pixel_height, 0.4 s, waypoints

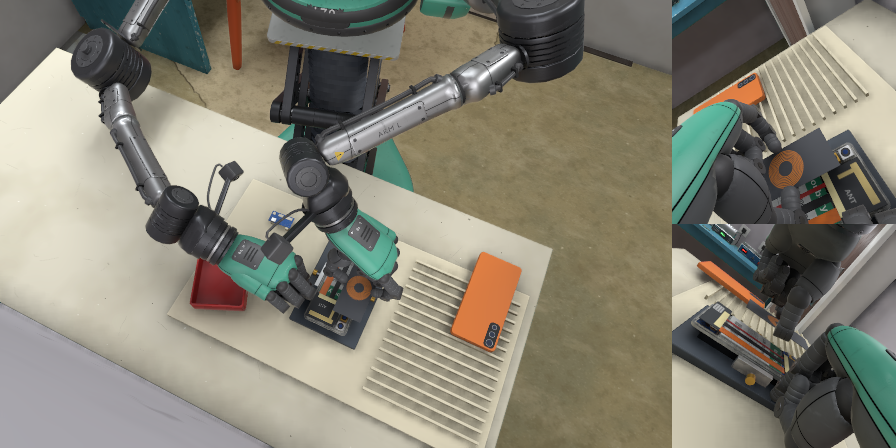R -34 694 223, 46 86 -23, 77 -51 -37, 0, tips 21 44 81, 17 48 124, 6 44 74, -10 40 67, -23 39 60. L 46 665 218, -6 99 -15, -91 1 42, 22, tips 17 -21 107, 17 -71 108, 6 -45 63, -10 -42 56, -22 -42 51. Base. Camera 720, 2 90 44, 100 -2 0

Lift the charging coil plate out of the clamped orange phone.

R304291018501500501500t500500500i501495498m500500500r500500500l500500500 L402342049501500499485t500495498i501506498m500500500r500501501l501501501
